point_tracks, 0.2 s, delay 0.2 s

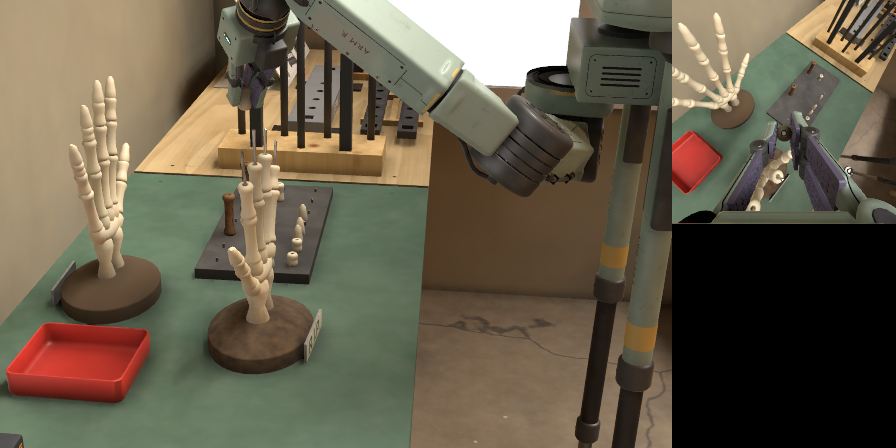R -123 -178 1302, -22 50 84, 85 -32 42, 16. Base. Camera 1491, 1 -92 -40
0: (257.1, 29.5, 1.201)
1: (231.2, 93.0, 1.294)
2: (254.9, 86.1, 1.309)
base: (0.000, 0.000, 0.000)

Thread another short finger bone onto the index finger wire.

0: (243.3, 29.2, 1.105)
1: (217.8, 95.6, 1.200)
2: (238.1, 88.8, 1.212)
